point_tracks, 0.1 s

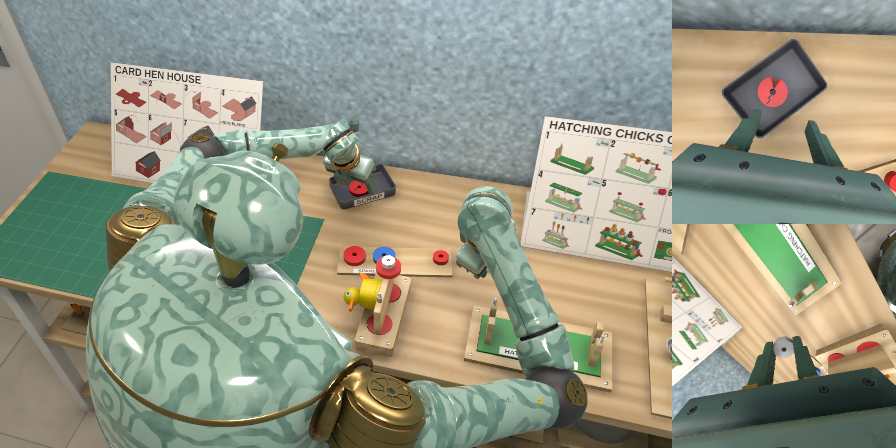R 281 75 1197, 22 42 88, -65 74 -19, 25. L 54 -98 1561, 25 40 88, 86 33 -39, 62. Base. Camera 1913, -5 -69 -72
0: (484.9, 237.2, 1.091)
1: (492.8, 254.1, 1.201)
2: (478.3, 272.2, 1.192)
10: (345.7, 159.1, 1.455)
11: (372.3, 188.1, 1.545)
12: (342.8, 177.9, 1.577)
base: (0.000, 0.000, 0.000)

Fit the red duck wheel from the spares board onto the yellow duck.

0: (484.8, 237.2, 1.091)
1: (488.8, 259.1, 1.198)
2: (482.4, 267.1, 1.195)
10: (342.3, 164.4, 1.442)
11: (370.3, 196.2, 1.525)
12: (343.7, 182.5, 1.564)
